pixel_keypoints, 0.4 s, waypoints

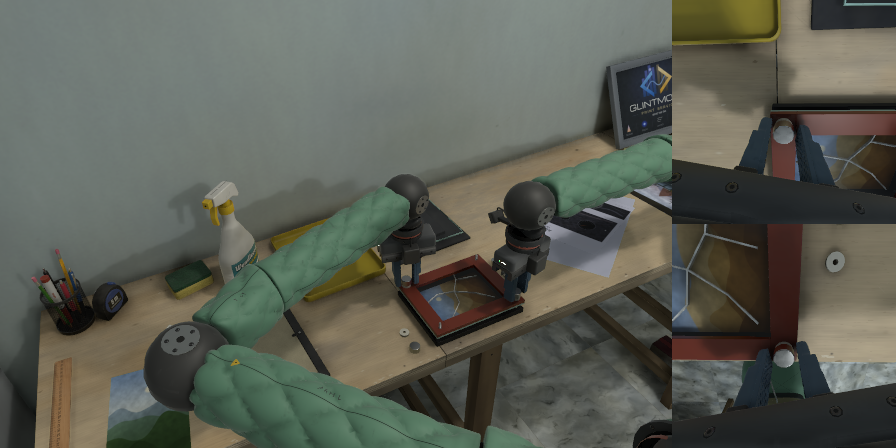R 363 134 1084, 9 80 59, 80 -41 44, 28. L 150 115 1141, 9 80 60, 98 -17 8, 27. Camera 844, -9 -80 -60

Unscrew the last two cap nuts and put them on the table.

R685529499665595515690600484 L568513499578586486560572513
